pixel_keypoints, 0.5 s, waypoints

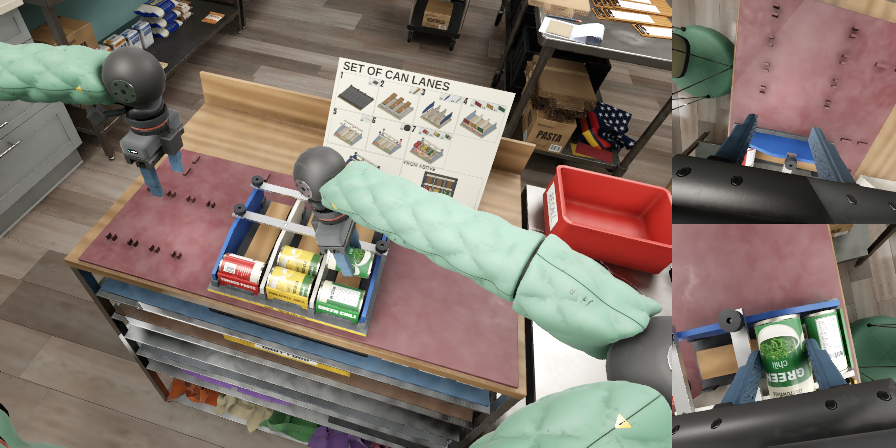R 30 66 807, 26 70 66, -27 71 -65, 52. L -323 -89 795, -7 65 75, 27 -71 64, 62. Camera 756, 7 -66 -75

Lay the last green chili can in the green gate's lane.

R497496523517542517510579526 L315352500
